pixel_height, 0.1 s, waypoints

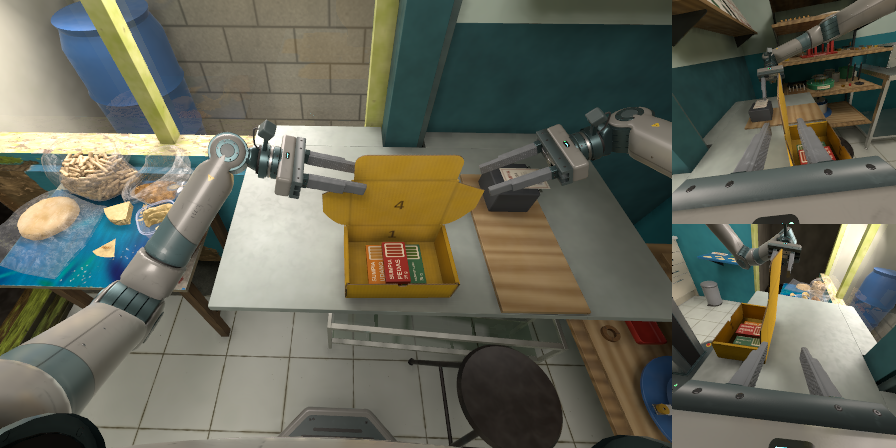R 353 516 512, -87 50 -2, -2 1 100, 60. L 47 468 466, 97 26 1, 1 0 -100, 48. Base. Head 2 53. Camera 702, 0 80 60, 100 0 0

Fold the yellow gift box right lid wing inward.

R473178184501500495500 L370180230500500501468 B500500500 E501499
